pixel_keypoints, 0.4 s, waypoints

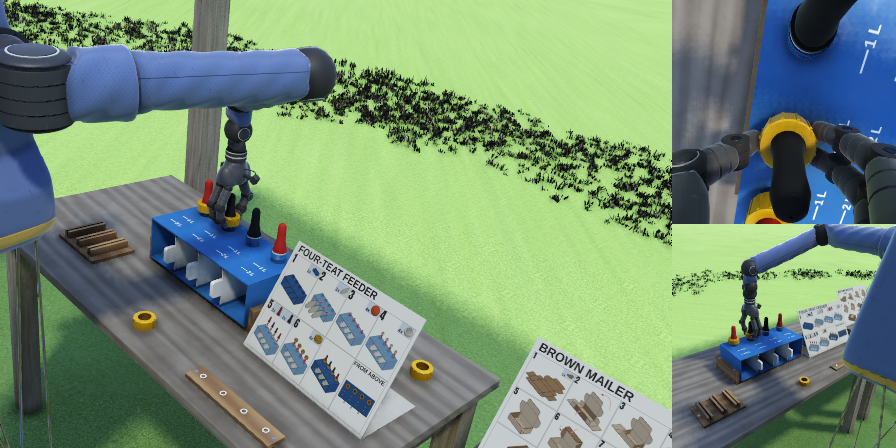R -305 -22 2069, -15 89 43, -59 27 -76, 48, tips 0 -34 176, 15 38 178, -15 35 178. Base. Camera 1093, 14 -89 -43

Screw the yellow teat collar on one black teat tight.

R399430499404489489386487510t500514496i500489498m500489498 B500500500
